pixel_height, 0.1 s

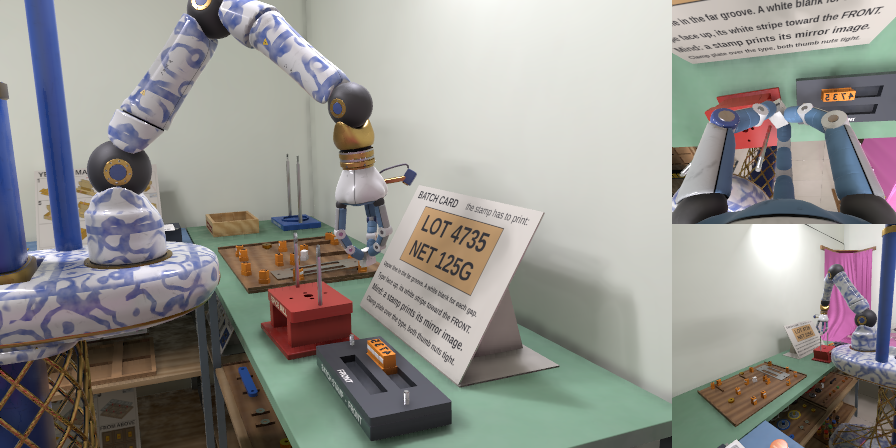R 50 232 981, 11 99 8, -28 10 -95, 14, tips 0 -19 147, 8 4 142, -15 9 147. Base. Camera 422, -1 18 98, 100 3 0

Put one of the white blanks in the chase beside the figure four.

R373271163502519501486t500509497i499500499m508489495 B500500500
